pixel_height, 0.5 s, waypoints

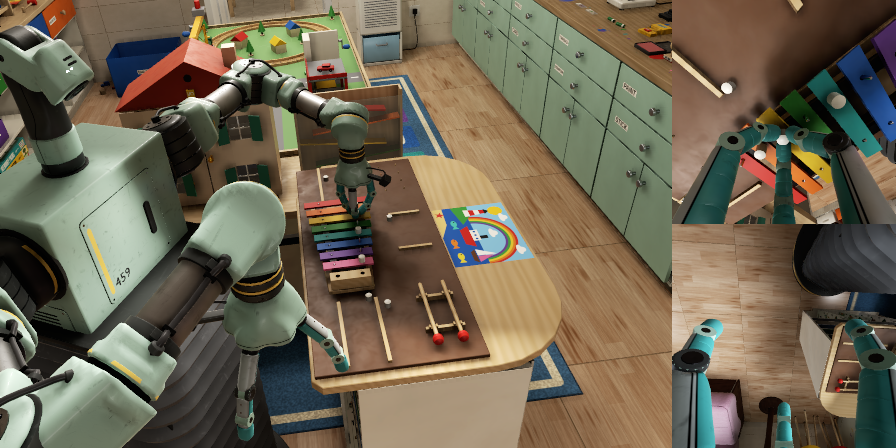R -116 565 465, 0 100 0, 35 0 93, 142, tips 0 -82 147, 71 41 147, -71 41 147. L -11 799 1145, 0 100 0, -11 0 -99, 7, tips 0 11 145, 11 -6 145, -9 -6 146. Base. Camera 863, -4 59 81, 100 7 0

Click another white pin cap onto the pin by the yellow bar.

R275373299500500500500 L355212059500500500493t500494497i494504497m507503496 B500500500
